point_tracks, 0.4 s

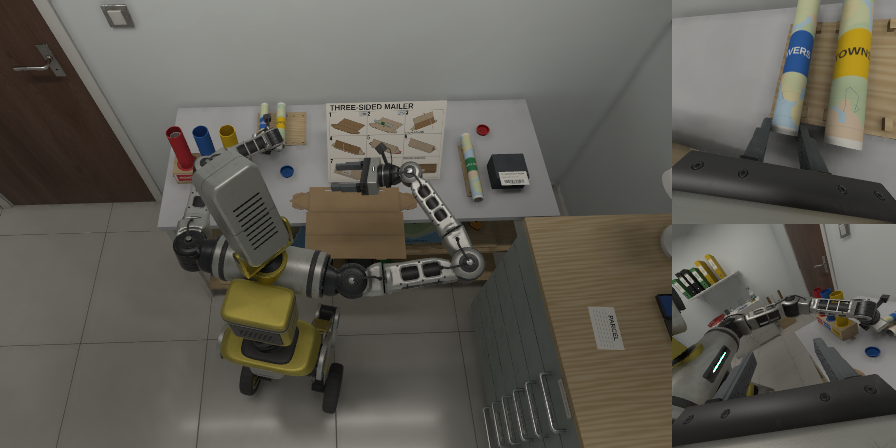R 5 -134 1380, -97 1 24, 16 -72 68, 80. L -284 -305 1875, -31 -3 95, 94 14 31, 35. Base. Camera 1508, 0 -49 -87
0: (378.4, 174.7, 1.351)
1: (334.1, 187.8, 1.346)
2: (339.4, 165.1, 1.413)
10: (267.5, 140.7, 1.761)
11: (268.9, 146.1, 1.883)
12: (255.1, 143.4, 1.866)
base: (0.000, 0.000, 0.000)

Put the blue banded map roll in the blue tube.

0: (378.3, 174.8, 1.352)
1: (334.1, 187.9, 1.346)
2: (339.4, 165.1, 1.414)
10: (267.2, 139.4, 1.755)
11: (268.2, 144.9, 1.877)
12: (255.3, 142.4, 1.861)
